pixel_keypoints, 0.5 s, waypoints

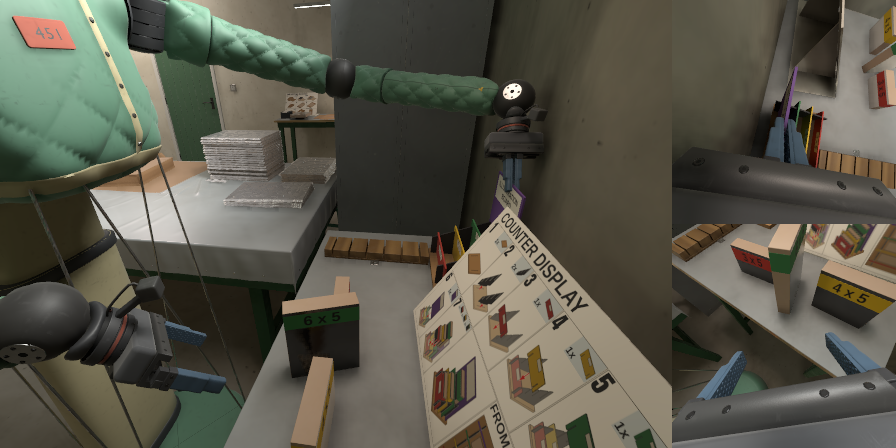R -202 209 481, 65 47 60, 56 24 -79, 110. L 400 -85 707, -8 99 -11, -98 -6 19, 4. Base. Camera 500, -4 -90 -44

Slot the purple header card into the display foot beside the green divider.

R288671501360667500380740500 L673378509662453513682453507 B500500500
